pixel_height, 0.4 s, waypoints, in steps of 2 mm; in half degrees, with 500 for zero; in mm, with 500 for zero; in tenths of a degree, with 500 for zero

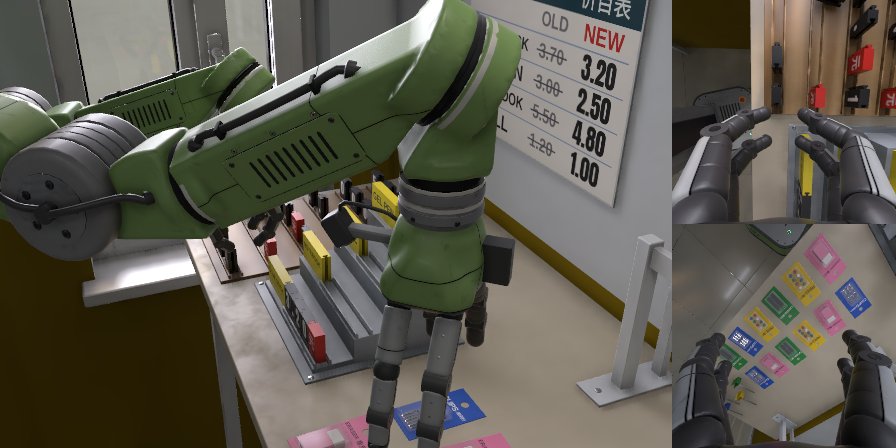R 68 378 454, 0 100 0, 39 0 92, 126, tips 18 -74 147, 18 74 147, -18 74 147, -18 -74 147. L -152 502 942, -9 96 26, 94 0 35, 29, tips 19 22 147, 18 -23 147, -18 -22 146, -18 21 146. Base. Camera 1429, -1 46 89, 100 2 0

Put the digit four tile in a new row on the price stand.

R431378526500500500500m500500500 L224226454502500501499t500499500i500500500m500501500r500500500 B500500500
